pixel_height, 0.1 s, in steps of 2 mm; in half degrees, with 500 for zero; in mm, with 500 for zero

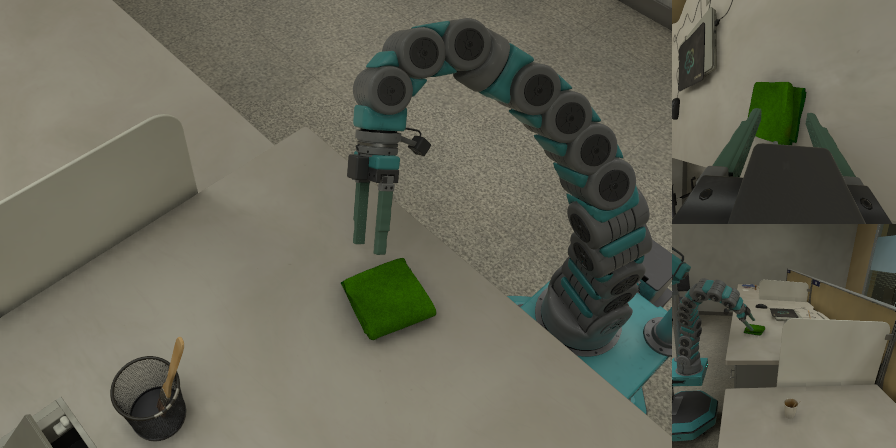R 61 927 640, -7 73 -68, -41 60 68, 60. Camera 1851, 1 81 59, 100 -1 0

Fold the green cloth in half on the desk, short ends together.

R375230470509499510504
